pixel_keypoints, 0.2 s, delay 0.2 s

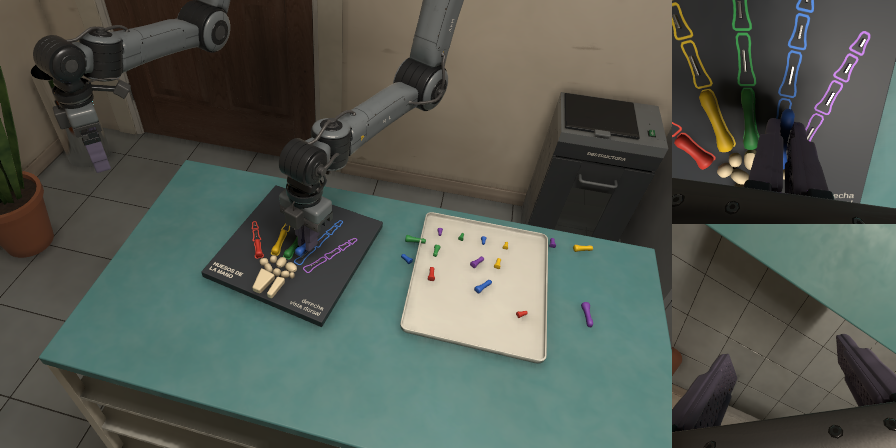R -495 -151 1131, 0 70 71, 46 63 -62, 94. L -58 35 1126, 0 70 71, 80 43 -42, 10. Base. Camera 892, 0 -70 -72

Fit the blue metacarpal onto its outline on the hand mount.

R242316500 L468464506474530507466524504
